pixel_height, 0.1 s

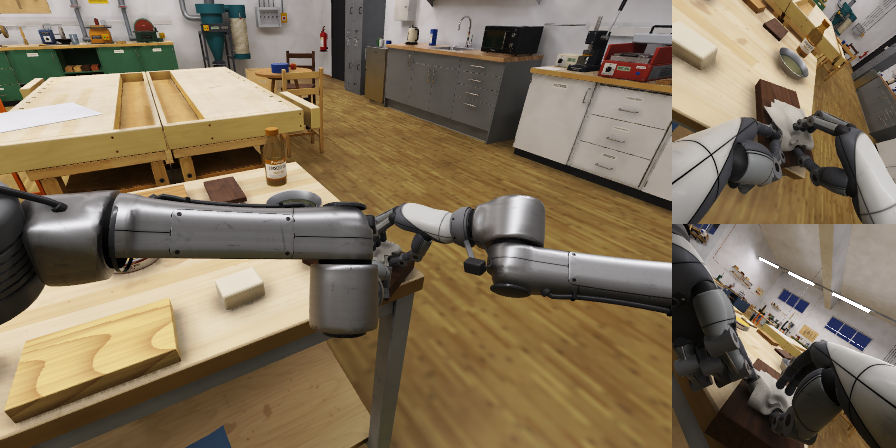R 95 390 529, -41 87 28, -71 -50 50, 32, tips 15 27 134, 25 76 136, 7 75 135, -11 74 131. L 109 383 454, 81 36 47, 59 -50 -63, 0, tips 27 -85 102, 31 -119 132, 5 -44 70, -11 -40 64. Camera 447, 0 52 85, 100 0 0

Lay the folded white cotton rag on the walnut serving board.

R385251059500500500503t499498500i501500500m500501500r500502501 L398274064t500499500i500500500m500500499r500500500
